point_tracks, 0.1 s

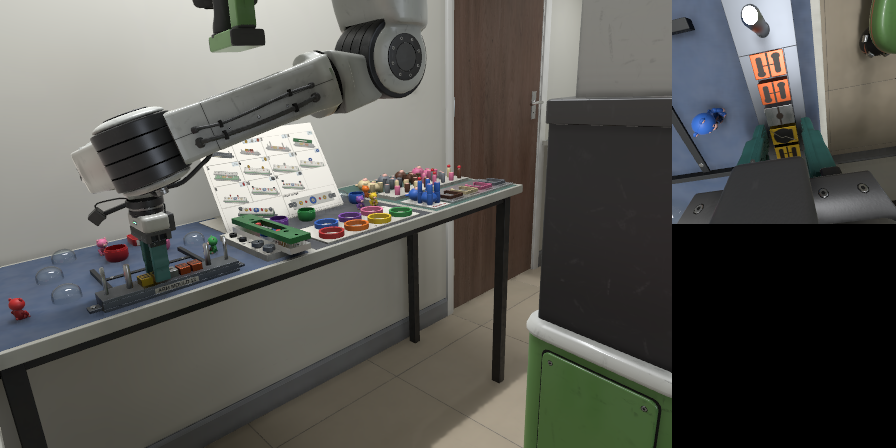R -359 95 957, 7 96 28, 63 17 -75, 42. Base. Camera 1171, -7 -96 -27
0: (146.1, 212.7, 0.924)
1: (151.5, 266.5, 0.981)
2: (162.2, 274.1, 0.934)
base: (0.000, 0.000, 0.000)

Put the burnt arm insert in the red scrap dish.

0: (146.1, 212.9, 0.924)
1: (154.8, 269.1, 0.966)
2: (158.6, 271.8, 0.949)
